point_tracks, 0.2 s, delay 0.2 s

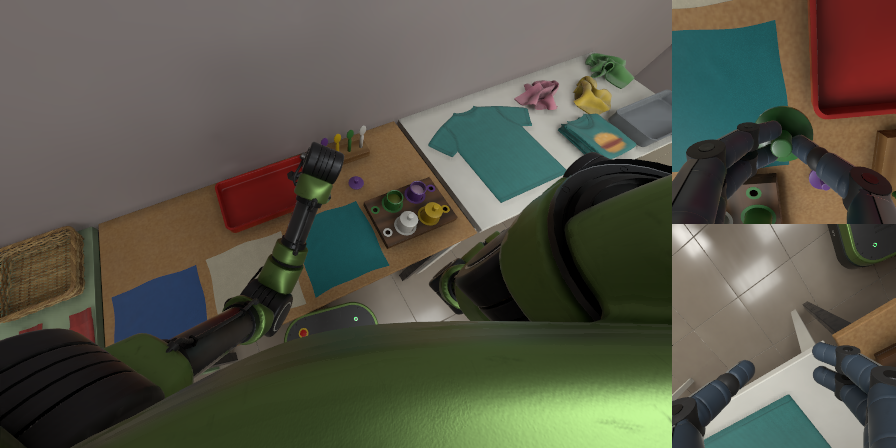R 587 2 693, 1 41 91, -100 -6 3, 50, tips 0 -34 146, 12 33 147, -12 33 147. L -45 -98 763, 0 42 91, -22 -89 41, 8, tips 0 14 144, 12 -11 146, -12 -11 146. Base. Camera 795, 0 -42 -91
0: (584.0, 202.9, 0.584)
1: (557.8, 224.6, 0.692)
2: (532.2, 223.1, 0.695)
3: (0.000, -0.034, 0.146)
4: (0.012, 0.033, 0.147)
5: (-0.012, 0.033, 0.147)
10: (318.1, 166.7, 0.654)
11: (319.5, 187.4, 0.768)
12: (321.3, 194.9, 0.757)
13: (0.000, 0.014, 0.144)
14: (0.012, -0.011, 0.146)
15: (-0.012, -0.011, 0.146)
base: (0.000, 0.000, 0.000)

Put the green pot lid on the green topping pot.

0: (584.0, 203.0, 0.584)
1: (557.8, 224.7, 0.692)
2: (532.3, 223.2, 0.694)
4: (0.012, 0.032, 0.147)
5: (-0.012, 0.032, 0.147)
10: (358.8, 162.0, 0.657)
11: (355.4, 184.2, 0.770)
12: (355.8, 189.7, 0.762)
13: (0.000, 0.006, 0.141)
14: (0.012, -0.004, 0.144)
15: (-0.012, -0.005, 0.144)
